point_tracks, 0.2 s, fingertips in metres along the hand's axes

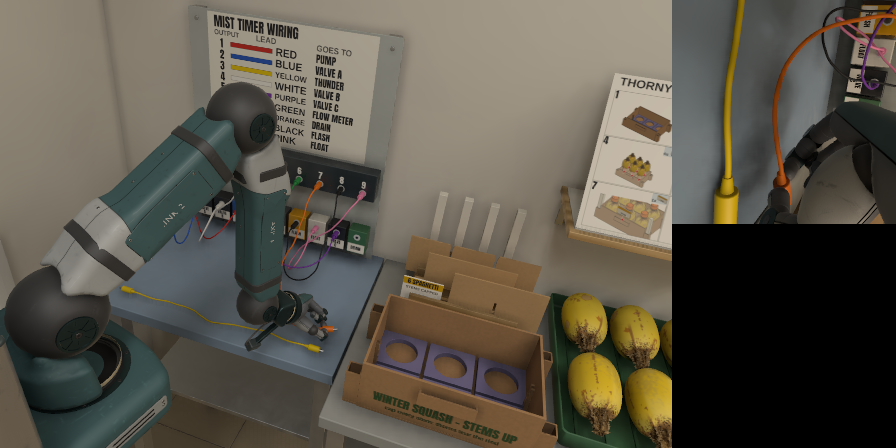R -17 232 1076, 68 63 37, -4 -47 88, 2, tips 17 34 106, 19 58 108, 7 44 63. Camera 779, 9 -85 -52
0: (287.8, 297.6, 1.032)
1: (327.5, 332.7, 1.066)
2: (327.2, 326.0, 1.086)
3 thumb: (0.017, 0.034, 0.106)
4 index: (0.019, 0.058, 0.108)
5 middle: (0.007, 0.044, 0.063)

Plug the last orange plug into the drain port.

0: (285.6, 291.0, 1.020)
1: (328.5, 324.4, 1.052)
2: (327.4, 319.2, 1.070)
3 thumb: (0.019, 0.042, 0.102)
4 index: (0.020, 0.050, 0.104)
5 middle: (0.007, 0.045, 0.063)
